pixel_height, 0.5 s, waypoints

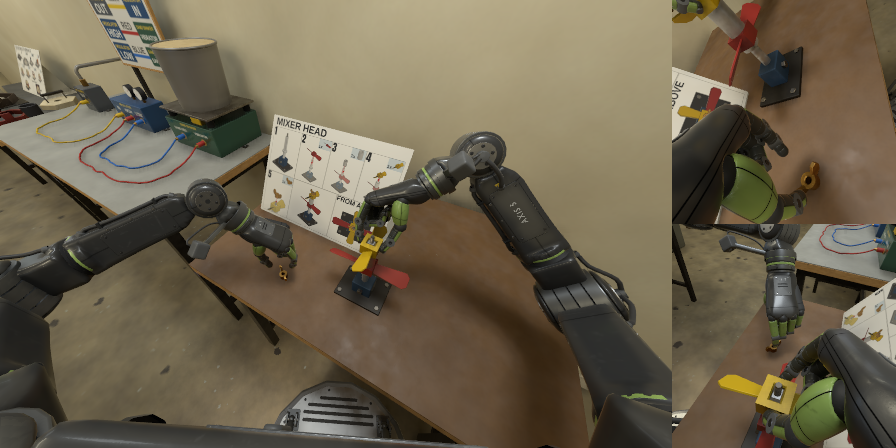R 70 339 271, -26 86 -44, -88 -1 48, 18, tips 16 24 124, 15 68 125, 7 45 62, -10 43 56, -22 42 51. L -136 466 303, 0 100 1, -100 0 4, 24, tips 15 -20 124, 15 -74 125, 6 -44 74, -10 -40 66, -22 -39 60. Base. Camera 528, 0 73 68, 100 0 0

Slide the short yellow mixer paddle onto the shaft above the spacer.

R371241188500500500515t500488500i500513500m500499505r500498504l500498504 L279263062500500500501t500500500i500500500m500500500r500500501l500500500 B500500500
